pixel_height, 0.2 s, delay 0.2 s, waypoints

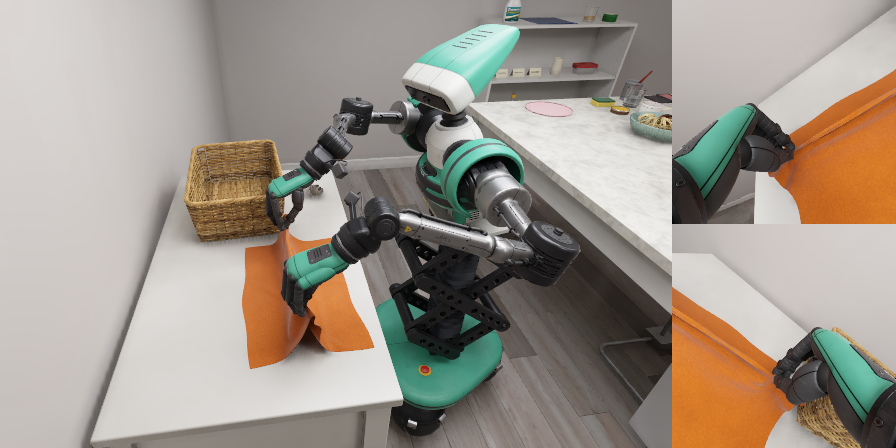R -123 537 788, -16 98 -13, -93 -19 -30, 0, tips 15 38 122, 22 47 125, 6 46 124, -12 47 122, -28 49 109. L -63 538 545, -19 98 -2, 96 19 22, 0, tips 14 -40 125, 21 -50 125, 3 -47 125, -12 -47 122, -27 -49 109. Camera 634, 0 56 83, 100 -1 0

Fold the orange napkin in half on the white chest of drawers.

R279222101500500500501t504530485i497481490m499492495r500500500l500500500 L296297100500500500500t507461478i497523488m502510494r500500500l500499500
